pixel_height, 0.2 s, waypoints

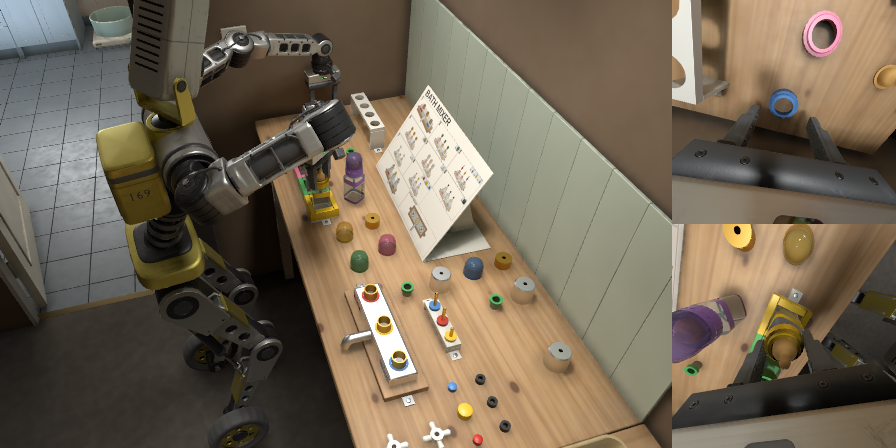R -68 959 1174, 0 100 0, -58 0 -82, 50. L -68 1007 1651, 0 100 0, -94 0 -33, 66. Base. Camera 1076, -2 69 72, 100 3 0

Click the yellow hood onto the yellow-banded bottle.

R319178118500514500494 L323102069 B500500500
